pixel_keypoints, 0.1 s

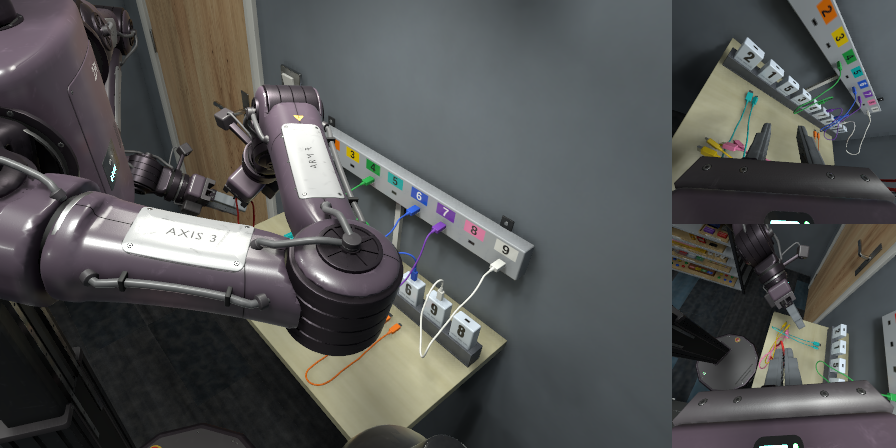R -163 -57 852, -38 30 88, 55 -69 47, 2. L -218 -35 1047, 84 32 44, 50 -17 -85, 36. Base. Camera 796, 0 -77 -63

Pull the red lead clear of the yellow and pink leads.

R449410502421451498426442495 L349447500
